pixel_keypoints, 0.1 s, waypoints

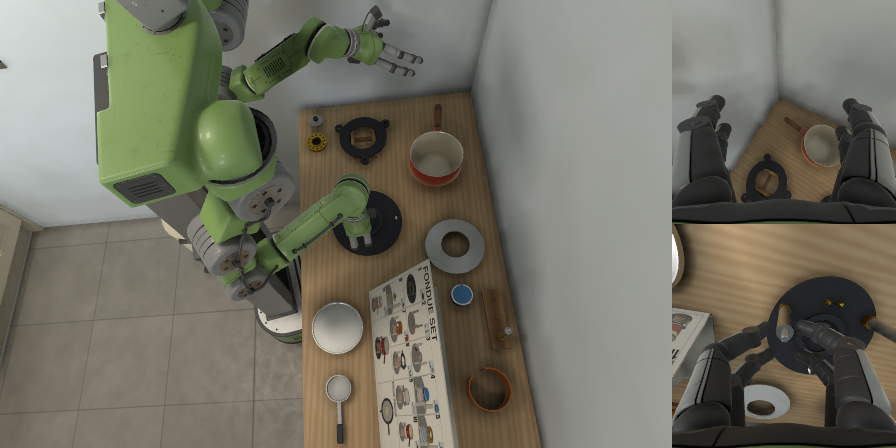R 63 30 1266, 11 39 91, -23 -89 41, 25, tips 18 -20 146, 18 21 147, -18 20 146, -18 -20 147. L 153 -439 1127, 78 -18 61, 48 78 -40, 126, tips 18 74 147, 18 -74 147, -18 -74 147, -18 74 147. Base. Camera 2040, -11 -39 -91

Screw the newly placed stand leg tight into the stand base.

R514483505526513506509504503i500501500m500500500r500500500 L525231501576264500545209500i500500500 B499500500
